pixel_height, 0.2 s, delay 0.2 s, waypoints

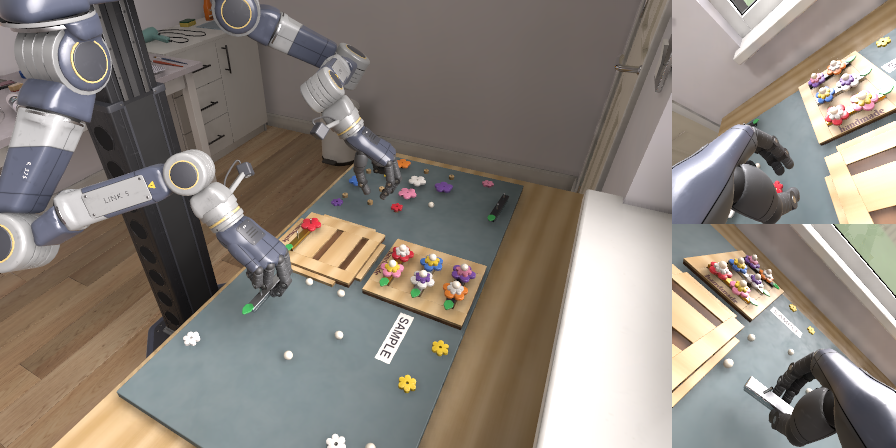R -133 539 549, -2 100 -3, 90 0 -43, 12, tips 16 33 124, 24 60 125, 7 59 126, -10 43 56, -22 42 51. L 69 503 794, 1 100 1, -95 1 31, 22, tips 15 -30 124, 24 -67 125, 7 -67 125, -10 -40 64, -22 -39 58. Base. Camera 614, -2 60 80, 100 3 0

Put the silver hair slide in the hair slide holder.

R300250074498504501488t499508498i499496499m500495498r500500500l501499501 L437183110499506500505t500504501i500498500m500499500r500499501l501501502 B499500500
